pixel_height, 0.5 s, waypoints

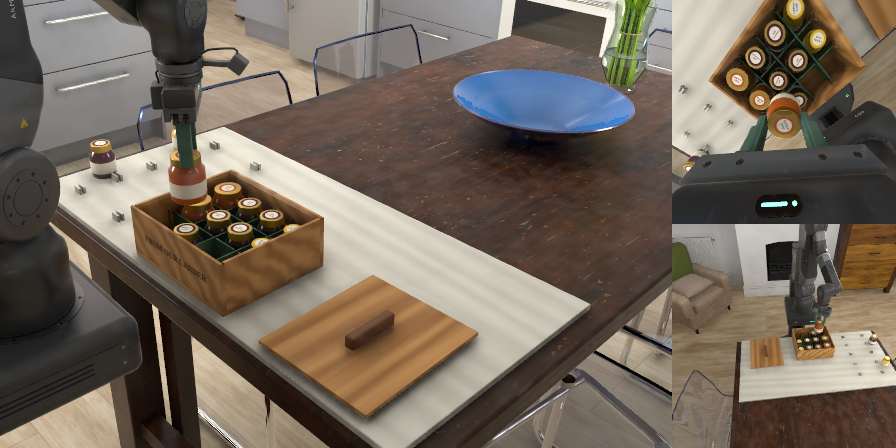R -221 489 1067, 1 100 0, 8 0 -100, 47. Base. Camera 697, 1 50 87, 100 -2 0

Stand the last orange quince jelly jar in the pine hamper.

R160154198500510501490 B500500500
